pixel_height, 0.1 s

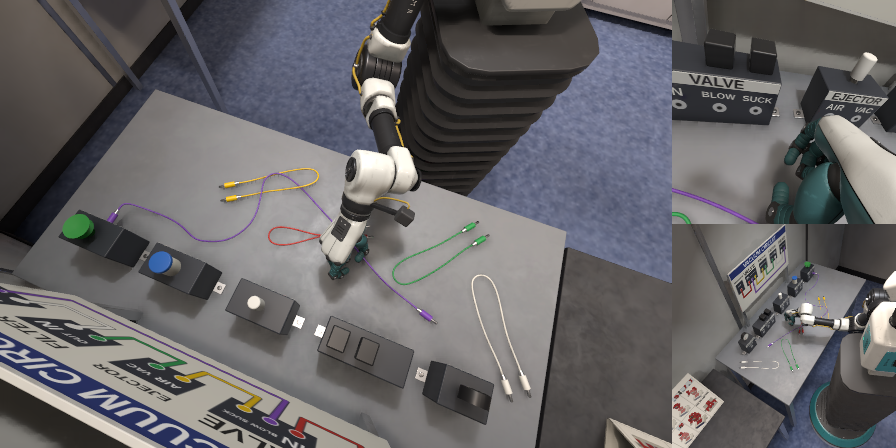R 38 659 148, 24 94 -25, -73 0 -68, 10, tips 17 29 106, 17 65 108, 7 44 74, -10 40 66, -21 39 59. Base. Camera 718, 0 94 35, 100 0 0

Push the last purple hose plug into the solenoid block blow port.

R351266058500500500501t500500500i501500500m500500500r500500500l501500500 B520551499
